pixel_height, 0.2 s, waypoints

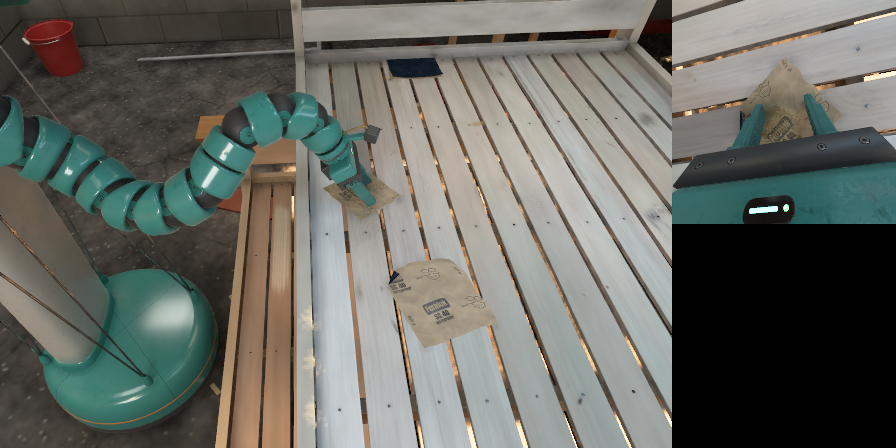R 57 679 725, 52 86 4, 8 0 -100, 55. Camera 1144, -1 73 68, 100 1 0

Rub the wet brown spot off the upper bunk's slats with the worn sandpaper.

R359189457500505502501
